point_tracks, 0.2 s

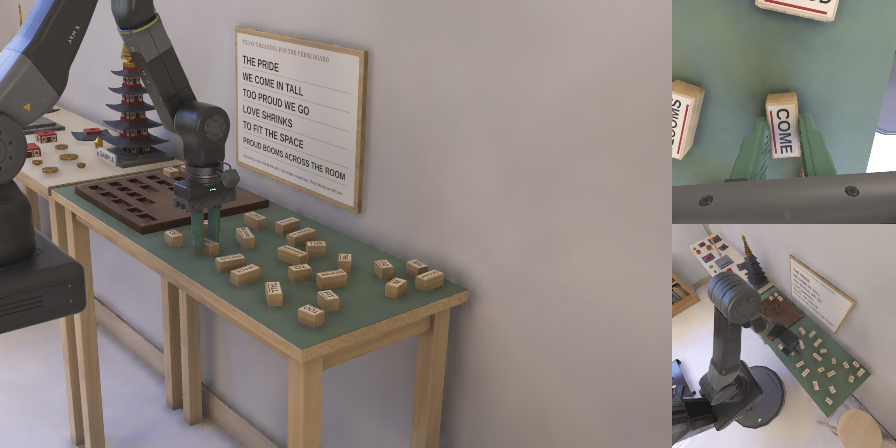R -246 31 1546, -3 94 34, -70 22 -68, 23. Base. Camera 1324, 3 -94 -34
0: (203.9, 178.4, 1.506)
1: (214.4, 236.6, 1.561)
2: (196.2, 241.9, 1.531)
base: (0.000, 0.000, 0.000)

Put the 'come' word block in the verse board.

0: (203.7, 177.3, 1.505)
1: (211.6, 236.2, 1.556)
2: (198.9, 239.9, 1.535)
